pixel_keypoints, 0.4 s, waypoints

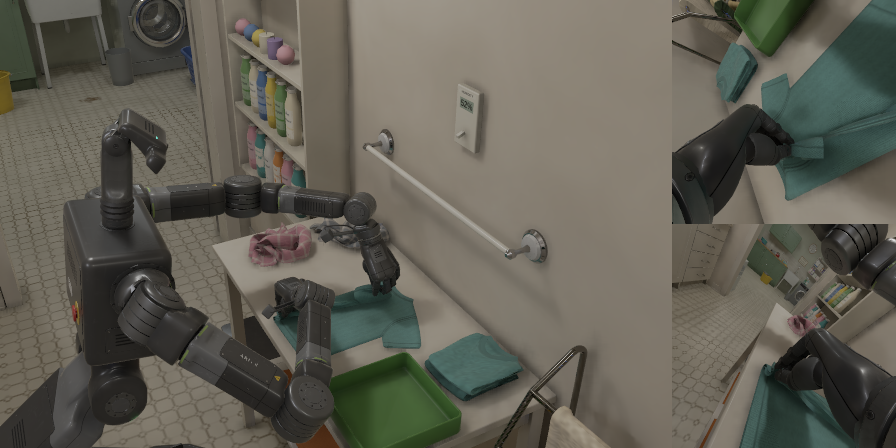R -131 216 1746, -14 63 76, -41 -74 54, 0, tips 14 40 125, 21 52 126, 4 51 125, -12 47 122, -28 49 109. L 104 166 1783, 7 67 74, -43 -65 62, 0, tips 14 -41 125, 23 -52 126, 3 -50 125, -12 -47 122, -28 -49 109. Base. Camera 1841, -2 -86 -50

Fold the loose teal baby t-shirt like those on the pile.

R449581506446626506443617506t504534483i498480491m501492496r500500500l500501500 L532536511532576510535585510t505466484i496521491m502509496r500499500l500499500 B500500500
